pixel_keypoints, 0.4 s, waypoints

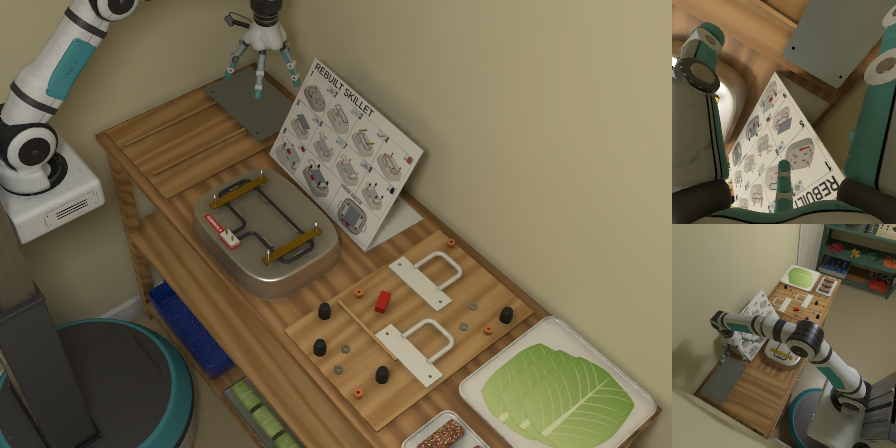R -181 -386 2064, -9 68 72, 97 -11 22, 158, tips 0 -90 147, 113 -37 129, 53 73 147, -53 73 147, -111 -36 131. Base. Camera 1556, 4 -66 -75

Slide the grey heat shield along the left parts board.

R422203571392272560449247575t500500500i499501501m500500500r499500500l498500498 B500500500
